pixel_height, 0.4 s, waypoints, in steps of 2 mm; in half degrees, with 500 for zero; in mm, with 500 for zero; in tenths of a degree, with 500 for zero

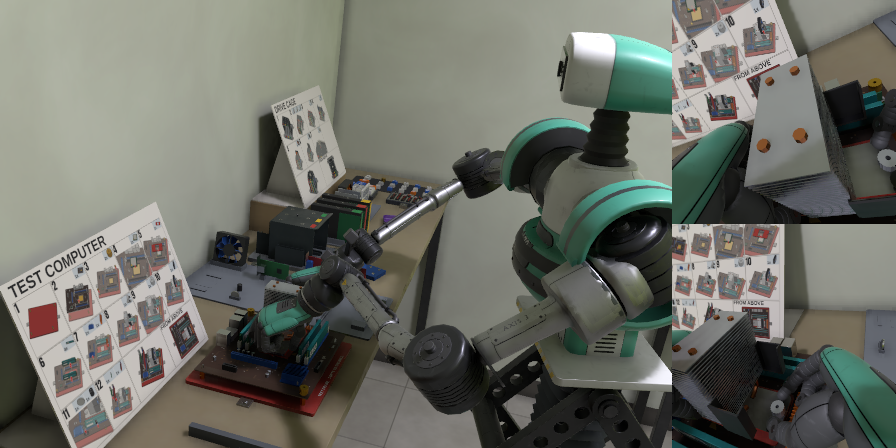R -21 687 1257, -18 70 -69, -97 -2 23, 10, tips 15 29 124, 15 64 125, 6 43 75, -10 40 66, -22 40 59. L -51 703 1154, -3 99 14, 100 3 3, 3, tips 18 -34 106, 19 -60 107, 6 -43 73, -10 -40 66, -21 -39 59. Base. Camera 1565, 3 35 94, 100 -10 0

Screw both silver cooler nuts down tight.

R292318439t500501500i500500501m499501499r500500500l500500499 L273349431500534500497t502477486i504521486m500500496r500500496l501500496 B500500500
